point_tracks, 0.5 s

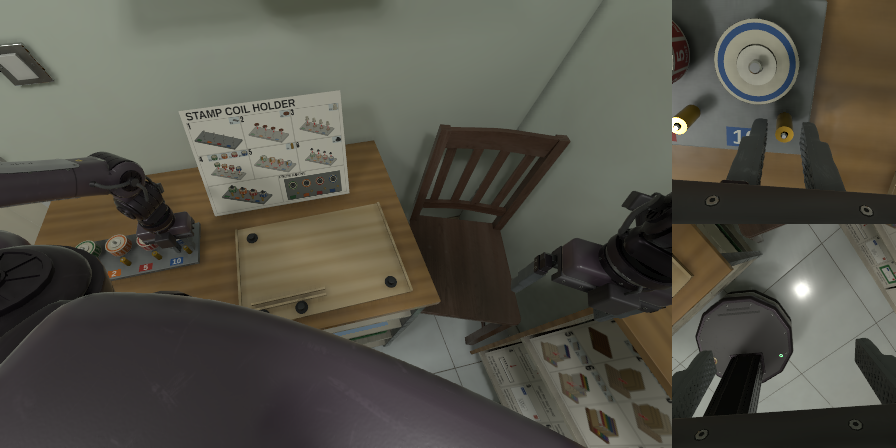R 344 114 438, 0 53 85, 93 32 -20, 110. L -405 61 761, 0 53 85, 97 -19 12, 26. Base. Head 22 58. Camera 725, 0 -53 -85
0: (625.9, 265.7, 0.336)
1: (513.9, 281.8, 0.451)
2: (605.4, 313.1, 0.425)
10: (160.5, 221.7, 0.659)
11: (192.6, 244.0, 0.763)
12: (174.9, 247.4, 0.758)
base: (0.000, 0.000, 0.000)
head: (0.385, 1.012)

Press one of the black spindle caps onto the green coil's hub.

0: (626.5, 266.2, 0.335)
1: (514.2, 282.1, 0.450)
2: (605.7, 313.5, 0.424)
10: (165.3, 207.7, 0.626)
11: (199.0, 232.8, 0.731)
12: (178.9, 236.5, 0.725)
